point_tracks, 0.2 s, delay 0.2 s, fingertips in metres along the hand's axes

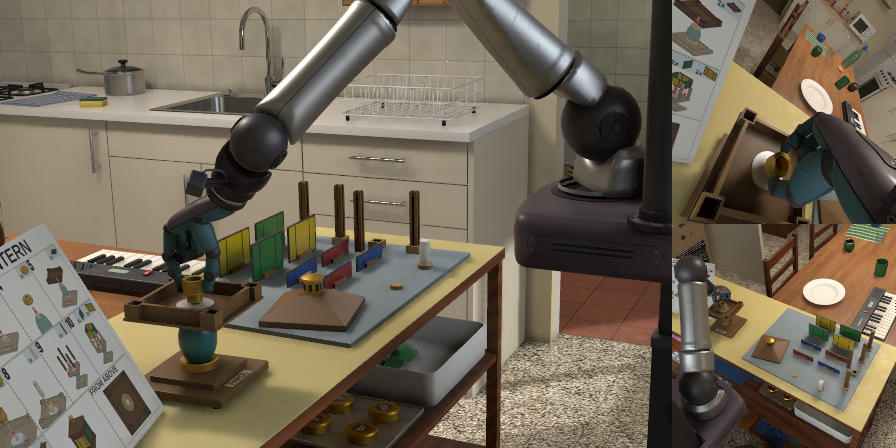R -204 81 1450, 2 96 26, -86 -12 50, 22, tips 14 22 124, 15 71 125, 6 45 62, -10 43 56, -22 41 51. Base. Camera 1460, -3 -97 -26
0: (187.3, 197.9, 1.418)
1: (203.4, 282.0, 1.440)
2: (180.5, 277.5, 1.461)
3 thumb: (0.014, 0.022, 0.124)
4 index: (0.015, 0.071, 0.125)
5 middle: (0.006, 0.045, 0.062)
6 ring: (-0.010, 0.043, 0.056)
7 little: (-0.022, 0.041, 0.051)
base: (0.000, 0.000, 0.000)

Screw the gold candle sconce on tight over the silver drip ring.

0: (188.1, 198.4, 1.419)
1: (207.3, 279.4, 1.453)
2: (178.4, 281.9, 1.444)
3 thumb: (0.014, 0.021, 0.124)
4 index: (0.015, 0.072, 0.125)
5 middle: (0.006, 0.044, 0.068)
6 ring: (-0.010, 0.040, 0.060)
7 little: (-0.022, 0.040, 0.054)
